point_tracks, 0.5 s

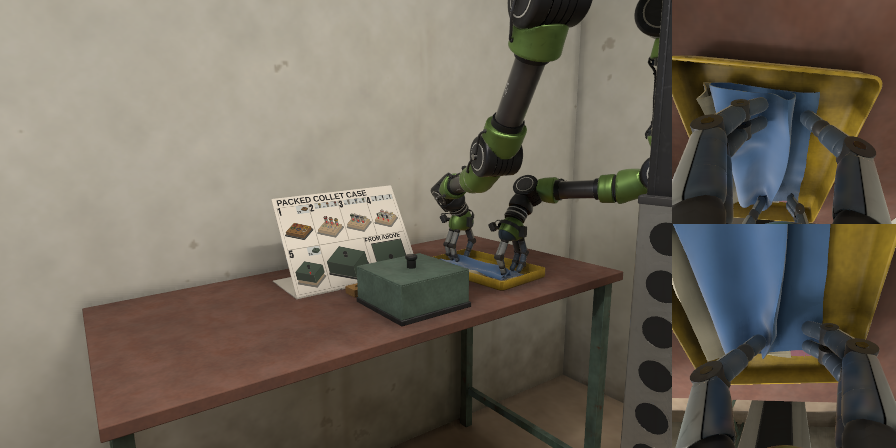R 516 131 1459, 2 98 19, 82 -12 55, 39, tips 0 -29 145, 12 28 147, -12 28 147. L 409 103 1619, 2 98 19, 84 -12 53, 36, tips 0 27 146, 12 -26 147, -12 -26 147. Base. Camera 474, -4 -98 -20
0: (511.0, 227.5, 1.436)
1: (502.6, 268.9, 1.443)
2: (515.2, 265.4, 1.476)
3: (0.000, -0.029, 0.145)
4: (0.012, 0.028, 0.147)
5: (-0.012, 0.028, 0.147)
10: (460.4, 218.3, 1.597)
11: (465.4, 253.0, 1.634)
12: (453.4, 255.5, 1.604)
13: (0.000, 0.027, 0.146)
14: (0.012, -0.026, 0.147)
15: (-0.012, -0.026, 0.147)
base: (0.000, 0.000, 0.000)

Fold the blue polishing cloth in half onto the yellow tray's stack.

0: (512.3, 227.7, 1.440)
1: (503.0, 269.2, 1.444)
2: (517.4, 265.2, 1.482)
3: (0.000, -0.034, 0.145)
4: (0.012, 0.032, 0.147)
5: (-0.012, 0.032, 0.147)
10: (461.7, 218.1, 1.599)
11: (467.5, 252.5, 1.639)
12: (453.7, 255.4, 1.605)
13: (0.000, 0.031, 0.146)
14: (0.012, -0.030, 0.147)
15: (-0.012, -0.030, 0.147)
